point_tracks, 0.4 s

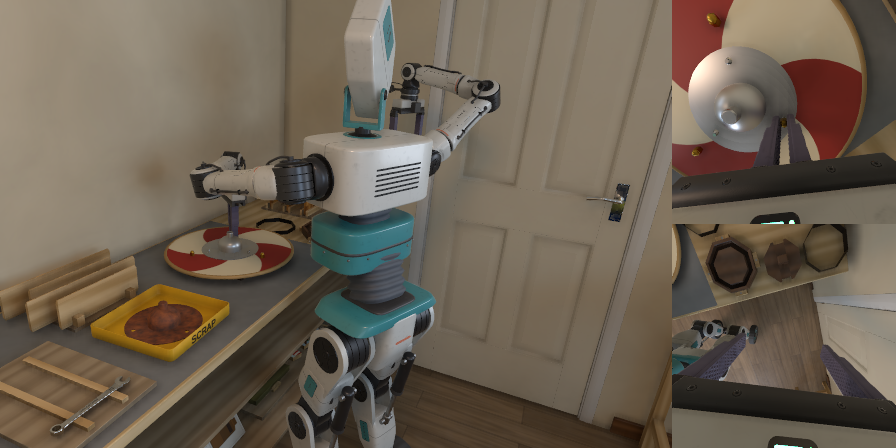R 253 -293 1771, -5 94 35, 74 -19 64, 128. L -359 32 1678, -5 94 34, -48 -32 81, 12. Base. Camera 684, 5 -94 -35
0: (406.8, 111.0, 1.729)
1: (390.1, 145.8, 1.723)
2: (416.1, 142.3, 1.818)
10: (231.9, 199.6, 1.637)
11: (231.3, 230.7, 1.691)
12: (234.1, 233.7, 1.666)
base: (0.000, 0.000, 0.000)

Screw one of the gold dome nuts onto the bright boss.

10: (232.1, 201.3, 1.640)
11: (232.0, 232.9, 1.689)
12: (233.7, 234.8, 1.673)
